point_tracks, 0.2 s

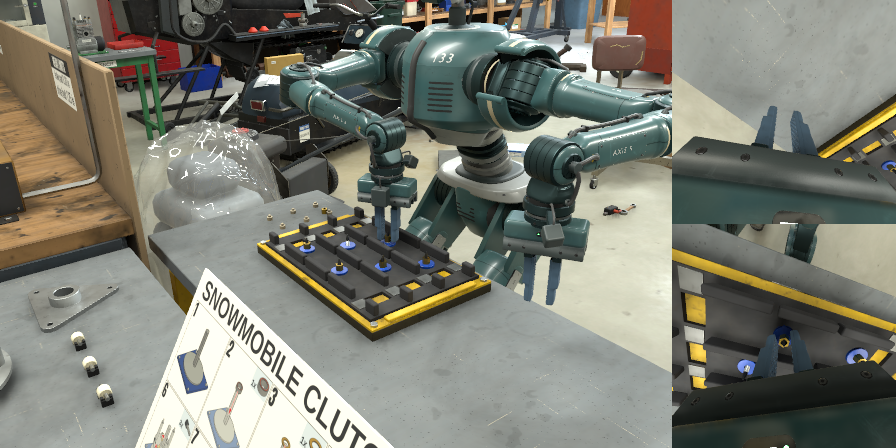R 107 21 1270, 5 91 40, 89 14 -43, 19. L 306 104 929, 4 92 39, -89 -14 43, 21. Base. Camera 585, -5 -91 -40
0: (385.9, 177.9, 1.222)
1: (378.2, 231.8, 1.279)
2: (395.9, 234.5, 1.262)
10: (546.2, 218.8, 0.882)
11: (524.9, 289.9, 0.938)
12: (552.9, 295.0, 0.921)
base: (0.000, 0.000, 0.000)

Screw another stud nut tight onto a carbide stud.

0: (385.9, 177.9, 1.222)
1: (380.5, 233.3, 1.271)
2: (393.2, 233.2, 1.268)
10: (546.1, 218.8, 0.882)
11: (524.8, 289.8, 0.938)
12: (552.9, 295.0, 0.921)
